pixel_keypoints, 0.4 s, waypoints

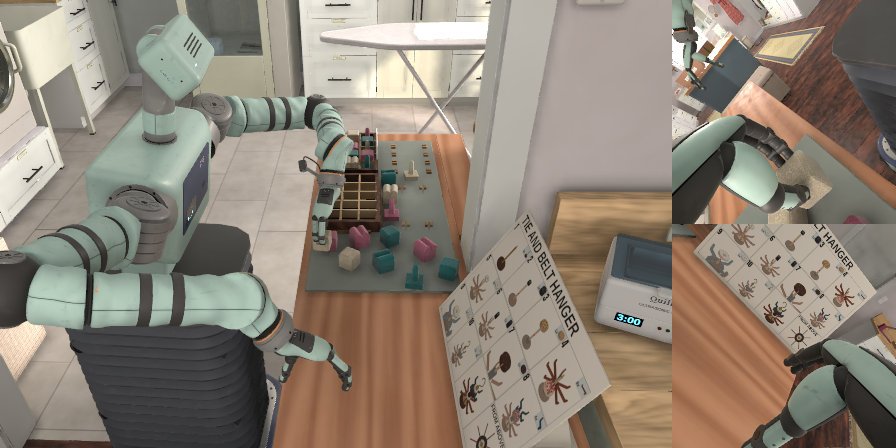R -35 246 885, 2 82 57, 100 3 -8, 81, tips 13 -10 103, 18 89 104, 3 90 105. L -33 26 1292, 1 81 59, 19 -58 80, 29, tips 12 -18 104, 18 -59 105, 4 -60 105. Base. Camera 849, -3 -82 -57

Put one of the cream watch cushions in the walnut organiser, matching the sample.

R474647501446726501509730500 L491418561491474555489485565t501495500i500502499m500503500 B500499500
